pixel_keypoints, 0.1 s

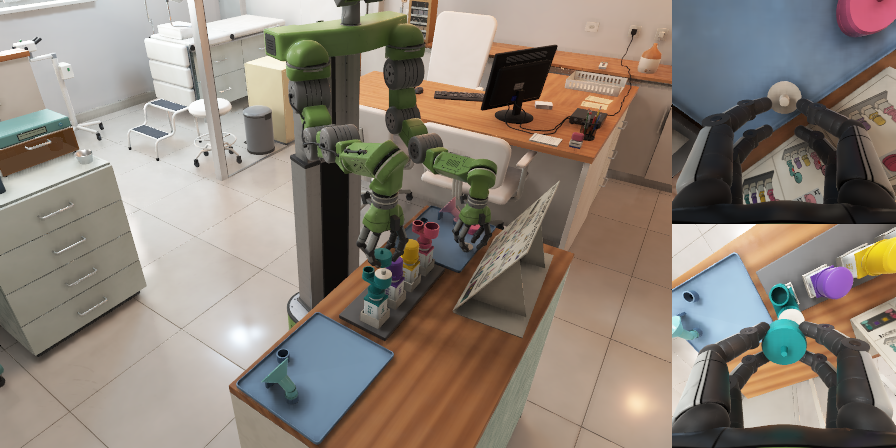R 111 78 1176, 1 84 55, 87 -28 42, 30, tips 19 -22 145, 18 24 146, -18 23 145, -18 -23 145. L 433 64 1562, 1 84 55, 97 -14 19, 26, tips 18 21 147, 18 -21 146, -18 -21 147, -18 22 147. Base. Camera 952, -1 -84 -55

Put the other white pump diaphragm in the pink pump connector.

R547484500539550503550543497t498530486i505455473m505456474r505544474 L638484503640528503624532502t500500500i500500500m500500500r500500500 B500500500
